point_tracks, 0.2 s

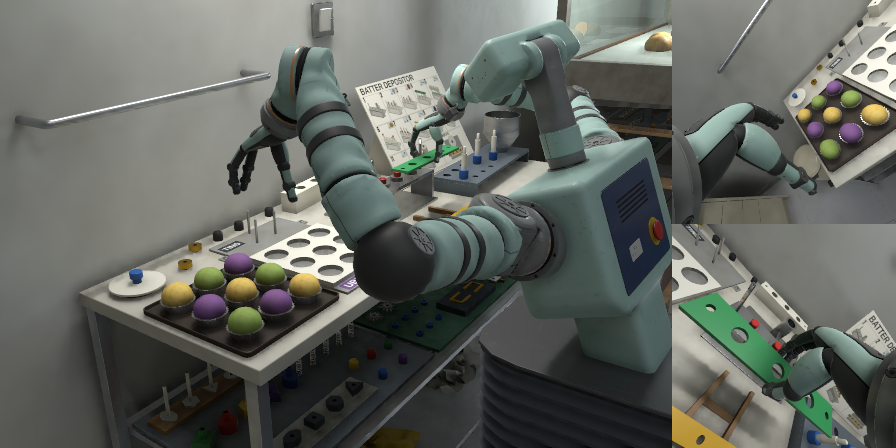R 212 -158 1593, 3 93 36, -79 -20 57, 39, tips 13 12 105, 20 63 105, 6 64 105. L -105 -50 1012, 4 93 36, 83 18 -54, 81, tips 13 10 103, 18 -89 104, 3 -90 105. Base. Camera 592, -4 -93 -37
0: (426.1, 104.8, 1.549)
1: (436.2, 157.4, 1.576)
2: (414.5, 153.8, 1.610)
3: (0.013, 0.012, 0.105)
4: (0.020, 0.063, 0.105)
5: (0.006, 0.064, 0.105)
10: (258.7, 109.9, 0.969)
11: (291.5, 194.9, 0.985)
12: (239.5, 184.8, 1.039)
13: (0.013, 0.010, 0.103)
14: (0.018, -0.089, 0.104)
15: (0.003, -0.090, 0.105)
base: (0.000, 0.000, 0.000)

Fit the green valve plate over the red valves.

0: (411.2, 91.6, 1.560)
1: (418.7, 143.6, 1.592)
2: (402.8, 141.2, 1.617)
3: (0.014, 0.034, 0.100)
4: (0.019, 0.052, 0.103)
5: (0.005, 0.053, 0.102)
10: (258.5, 109.9, 0.969)
11: (291.3, 195.0, 0.985)
12: (239.3, 184.8, 1.039)
